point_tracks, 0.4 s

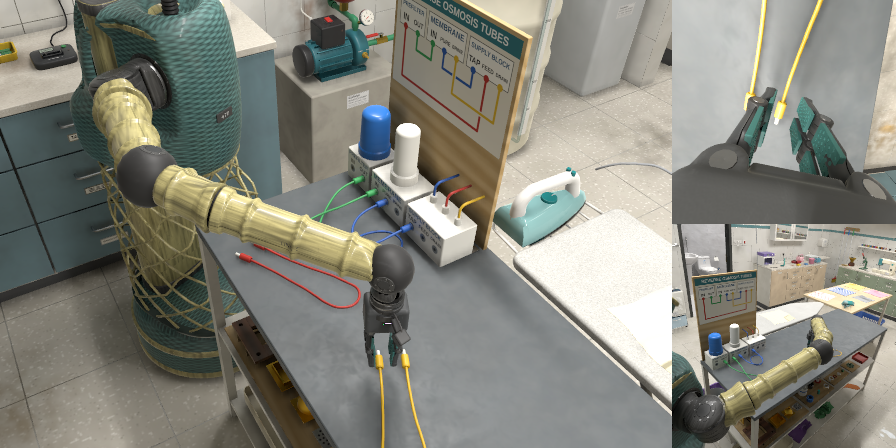R 91 251 1301, -1 75 66, -100 2 -4, 30. Camera 1122, 1 -75 -66
0: (384.7, 309.9, 1.221)
1: (393.7, 349.7, 1.302)
2: (368.5, 350.4, 1.300)

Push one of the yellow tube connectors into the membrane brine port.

0: (383.5, 322.4, 1.244)
1: (392.3, 360.7, 1.325)
2: (367.6, 361.4, 1.323)
